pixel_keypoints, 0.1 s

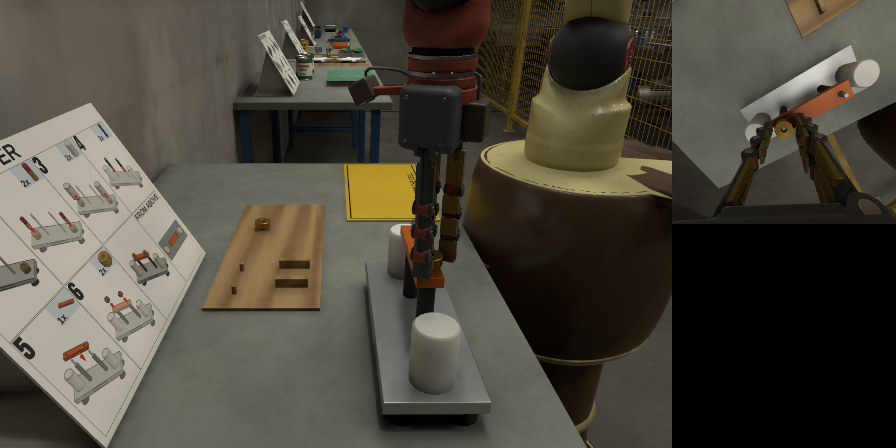R 102 29 547, 2 91 41, 46 -37 81, 37. Camera 410, 0 -91 -41

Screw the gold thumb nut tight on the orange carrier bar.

R599378499595553509589527491
